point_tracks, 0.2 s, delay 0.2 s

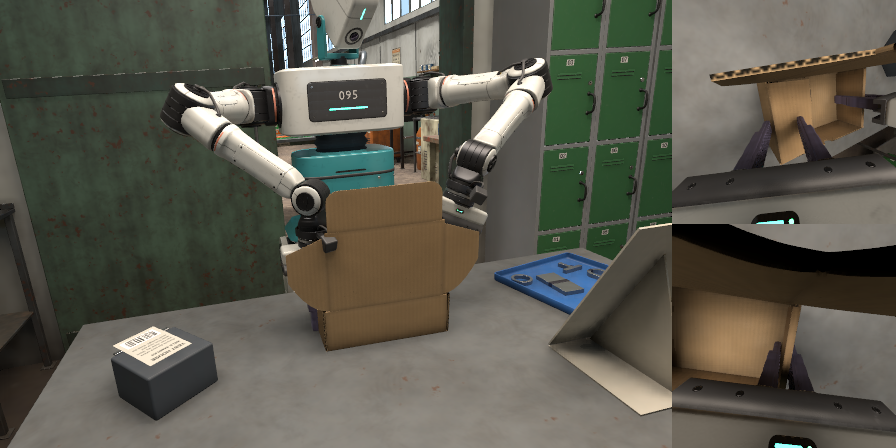R -31 198 907, 6 96 28, -97 12 -19, 13. L 183 107 929, -35 92 19, -91 -29 -29, 48. Base. Camera 460, -6 -96 -28
0: (315.5, 265.9, 0.873)
1: (327.8, 320.0, 0.910)
2: (311.7, 322.6, 0.904)
10: (447.0, 221.6, 0.906)
11: (409.6, 270.7, 0.919)
12: (437.8, 279.2, 0.939)
base: (0.000, 0.000, 0.000)

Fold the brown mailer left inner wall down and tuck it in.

0: (315.6, 265.9, 0.873)
1: (327.9, 320.0, 0.910)
2: (311.8, 322.6, 0.904)
10: (430.8, 237.6, 0.908)
11: (407.3, 292.5, 0.931)
12: (437.5, 292.3, 0.947)
